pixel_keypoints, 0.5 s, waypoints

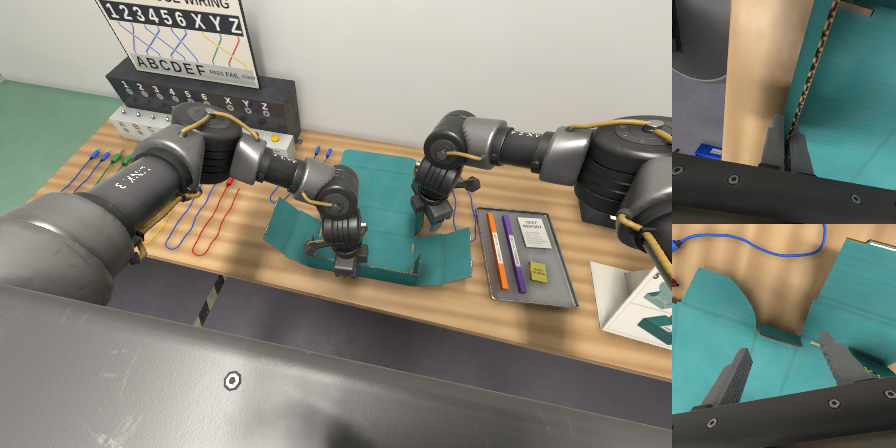R 236 -26 763, 17 35 92, 33 86 -39, 74. L 42 116 754, 14 54 83, 19 -84 51, 3. Base. Camera 743, 0 -53 -85

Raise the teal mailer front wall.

R598441565586461556585507534 L510533508515562504514570509 B500500500
